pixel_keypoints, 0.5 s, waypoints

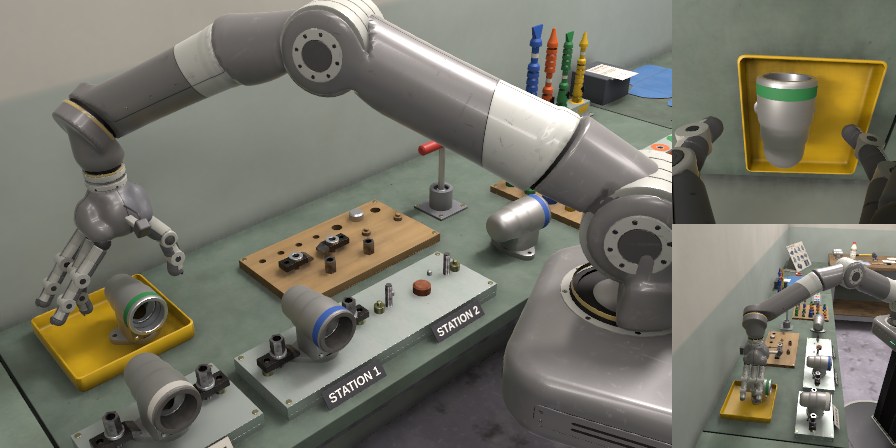R -328 93 1151, 5 87 50, -77 35 -53, 131, tips 0 -79 176, 30 124 157, 0 75 178, -30 125 157. Camera 1567, -5 -86 -50

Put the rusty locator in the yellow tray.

R334441485384530466309555506t500513500i500501500m500479500r500499501
